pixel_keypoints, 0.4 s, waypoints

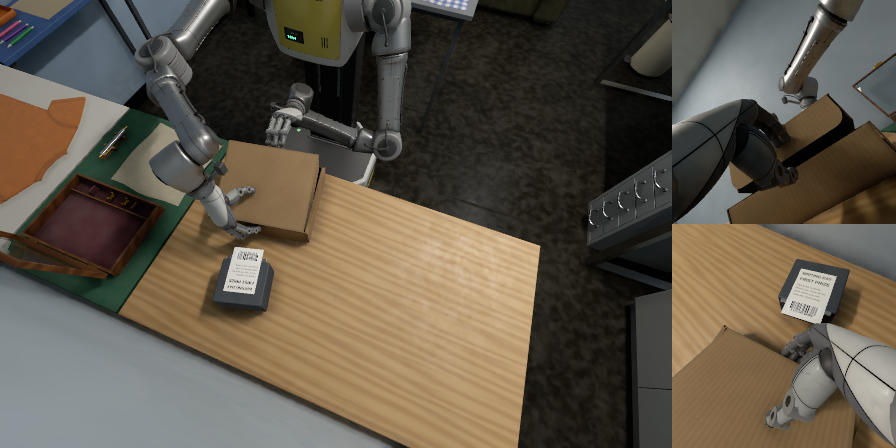R -222 -38 822, 48 -12 87, 0 99 14, 87, tips 10 -1 134, 25 103 135, 6 103 135, -11 103 131. L -179 -221 902, -18 98 0, 8 2 100, 40, tips 14 -23 134, 25 -80 136, 7 -79 135, -12 -79 131. Base. Camera 812, 1 -43 -90

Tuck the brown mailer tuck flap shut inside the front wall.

R381484501416450501418505500t500501500i500499500m500495501r500499500 L446330502442393502436385502t500500500i501501500m500500500r500500500 B500500500
